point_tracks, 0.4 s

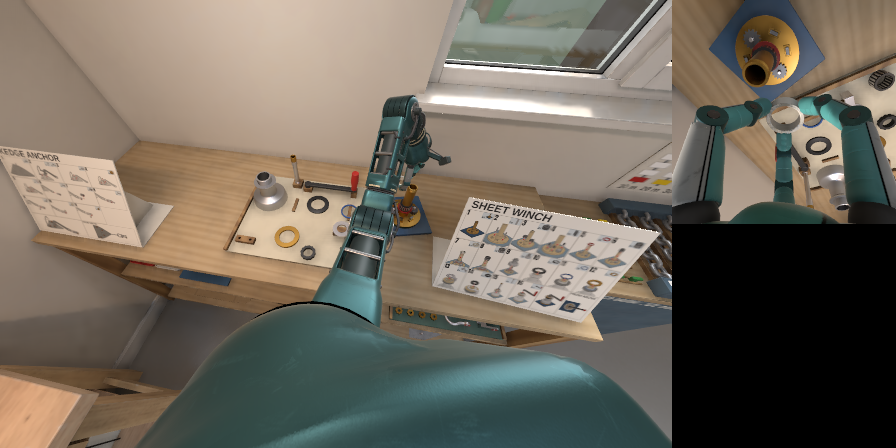R 205 -138 702, -1 56 83, -91 33 -23, 35, tips 0 -24 152, 23 13 152, -23 14 152. Base. Camera 704, 0 -56 -83
0: (411.6, 146.5, 0.603)
1: (407.9, 176.4, 0.708)
2: (393.1, 181.4, 0.695)
3: (0.000, -0.024, 0.152)
4: (0.023, 0.013, 0.152)
5: (-0.023, 0.014, 0.152)
base: (0.000, 0.000, 0.000)

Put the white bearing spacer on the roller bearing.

0: (427.1, 148.1, 0.612)
1: (420.2, 178.6, 0.714)
2: (408.6, 181.0, 0.709)
3: (0.000, -0.015, 0.149)
4: (0.012, 0.008, 0.148)
5: (-0.013, 0.008, 0.148)
